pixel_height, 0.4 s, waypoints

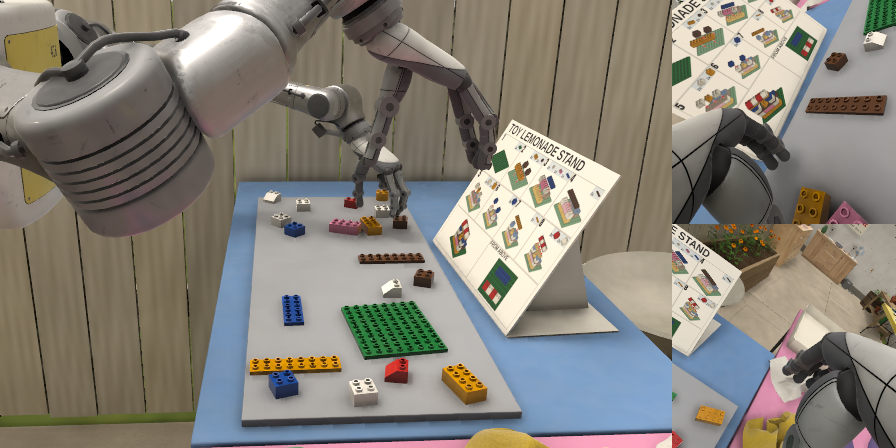R 102 188 760, 0 100 0, 100 0 8, 104, tips 9 -10 133, 25 112 135, 7 113 135, -11 113 131. L 97 464 1415, 0 100 1, -82 0 57, 74, tips 11 -6 134, 25 -95 136, 6 -95 136, -11 -43 71. Base. Camera 538, 1 34 94, 100 -2 0

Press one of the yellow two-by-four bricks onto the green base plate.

R422153350500500500500 L372204072499557501499t500500500i500500500m500500500r500500500 B500500500
